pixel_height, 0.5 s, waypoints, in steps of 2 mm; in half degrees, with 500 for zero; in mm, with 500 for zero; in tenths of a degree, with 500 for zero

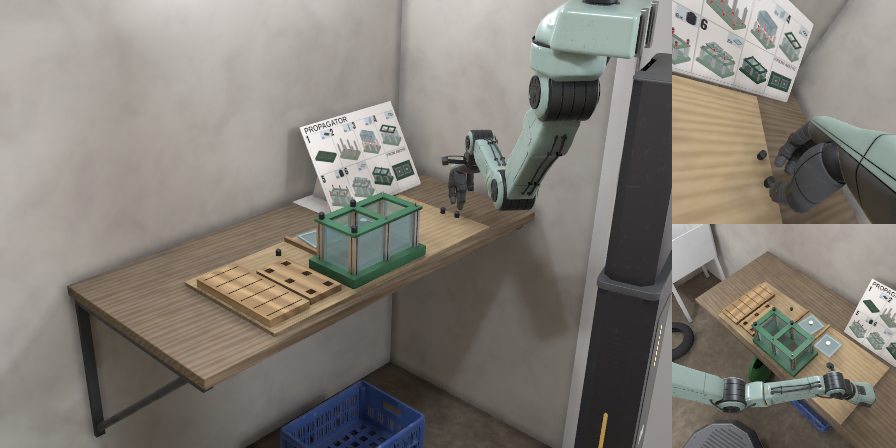R 377 987 2349, -1 100 -1, -9 1 100, 23, tips 20 36 149, 31 77 150, 8 78 150, -13 49 79. Base. Camera 1913, 0 41 91, 100 0 0

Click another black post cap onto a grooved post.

R456208450502500499501t500501500i500499500r500500500 B500500500
